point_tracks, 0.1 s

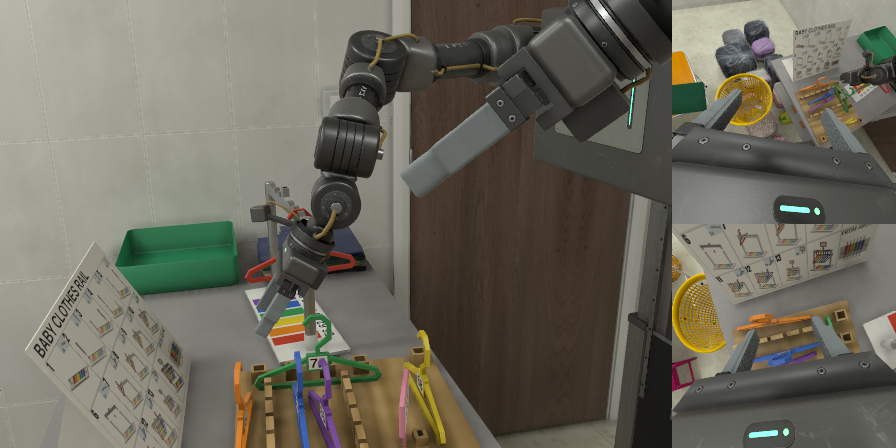R -108 138 967, -51 83 22, -8 -30 95, 74. L 81 -49 457, -67 54 51, 42 -29 86, 110. Base. Camera 1472, -3 -95 -30
0: (303.8, 249.1, 0.941)
1: (263.1, 328.2, 0.923)
2: (264.8, 301.0, 1.012)
10: (596.5, 41.1, 0.396)
11: (470.3, 139.3, 0.513)
12: (420.8, 175.4, 0.401)
base: (0.000, 0.000, 0.000)

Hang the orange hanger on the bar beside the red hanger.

0: (296.1, 273.4, 0.915)
1: (252.9, 354.6, 0.898)
2: (257.1, 324.6, 0.987)
10: (596.9, 41.2, 0.395)
11: (470.5, 139.3, 0.513)
12: (421.0, 175.5, 0.401)
